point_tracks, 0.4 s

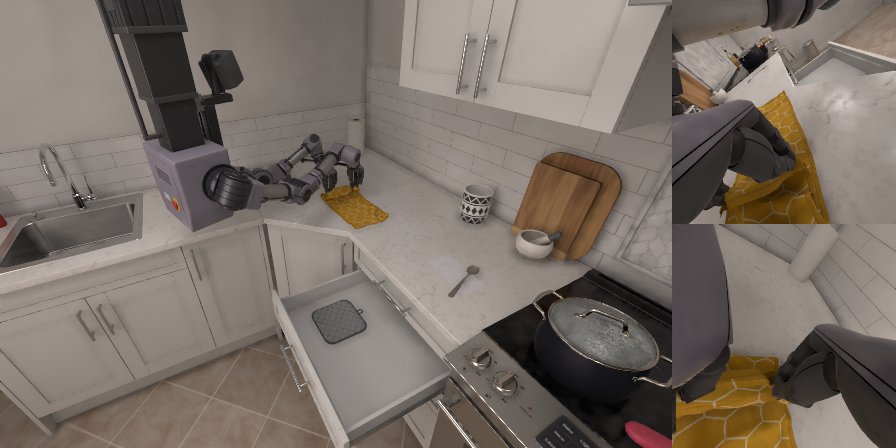R 83 -200 1622, 2 85 53, 24 -52 82, 0, tips 15 39 125, 21 52 126, 5 51 126, -11 47 121, -28 49 109. L -46 -170 1571, 9 89 45, -54 -33 77, 0, tips 14 -43 124, 21 -50 125, 5 -50 126, -11 -47 121, -28 -48 109. Base. Camera 1052, -3 -84 -53
0: (351.6, 161.3, 1.558)
1: (350.9, 184.5, 1.614)
2: (351.7, 182.8, 1.630)
3: (0.015, 0.039, 0.125)
4: (0.021, 0.052, 0.126)
5: (0.005, 0.051, 0.126)
6: (-0.011, 0.047, 0.121)
7: (-0.028, 0.049, 0.109)
10: (323.1, 164.9, 1.518)
11: (324.6, 188.1, 1.579)
12: (326.8, 189.1, 1.564)
13: (0.014, -0.043, 0.124)
14: (0.021, -0.050, 0.125)
15: (0.005, -0.050, 0.126)
16: (-0.011, -0.047, 0.121)
17: (-0.028, -0.048, 0.109)
base: (0.000, 0.000, 0.000)

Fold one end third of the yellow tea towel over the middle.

0: (354.8, 165.1, 1.543)
1: (354.3, 188.4, 1.599)
2: (354.9, 186.6, 1.615)
3: (0.018, 0.063, 0.115)
4: (0.020, 0.037, 0.120)
5: (0.005, 0.044, 0.123)
6: (-0.010, 0.047, 0.121)
7: (-0.029, 0.049, 0.109)
10: (326.2, 168.1, 1.515)
11: (327.0, 192.3, 1.563)
12: (329.2, 193.0, 1.547)
13: (0.018, -0.063, 0.115)
14: (0.020, -0.037, 0.120)
15: (0.005, -0.043, 0.122)
16: (-0.010, -0.047, 0.121)
17: (-0.029, -0.048, 0.109)
